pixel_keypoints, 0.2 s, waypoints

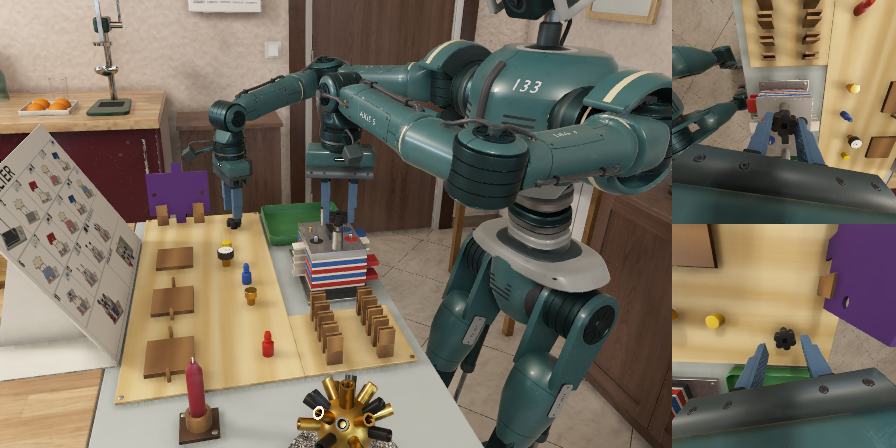R -231 -34 1208, -3 91 41, -49 -37 79, 46. L 5 -17 932, -2 91 41, -100 -3 1, 31. Base. Camera 522, 2 -91 -41

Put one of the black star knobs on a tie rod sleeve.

R394399500 L503390503496490502507490503 B500500500
